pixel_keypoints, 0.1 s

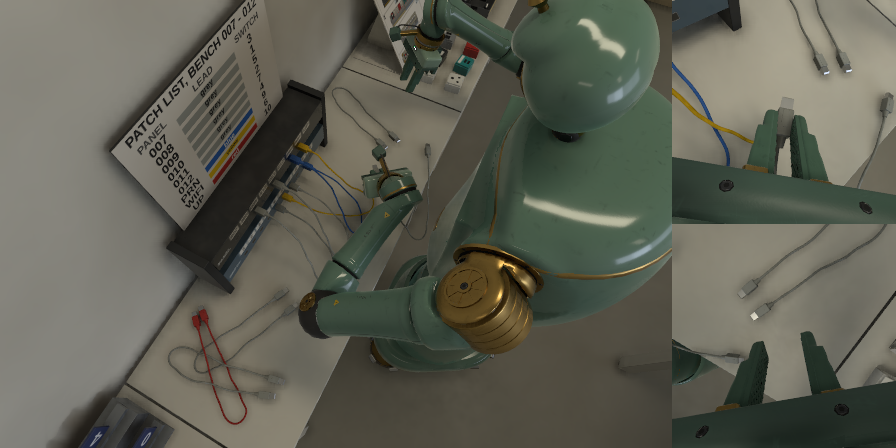R 192 -381 1069, -22 47 85, -29 -87 41, 33. L 107 -129 1027, -14 -34 93, 98 -19 7, 14. Base. Camera 998, -2 -41 -91

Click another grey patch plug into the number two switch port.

R588229500574297500567276500 L541457466529438469521442468
